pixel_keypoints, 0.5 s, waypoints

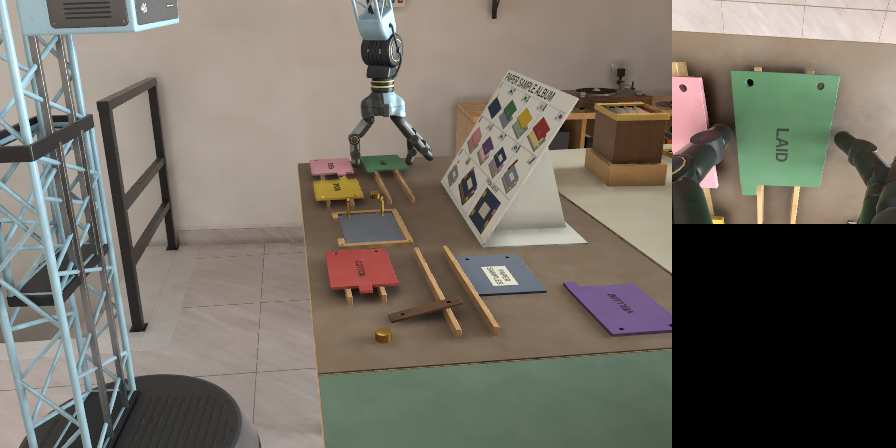R 124 -173 1709, 3 94 34, 100 -6 6, 118, tips 0 -72 176, 30 125 157, 0 69 178, -30 119 162. Camera 448, -3 -94 -34

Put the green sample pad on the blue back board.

R545333500522403500569399500t500507500i500500501m500495500r500506494
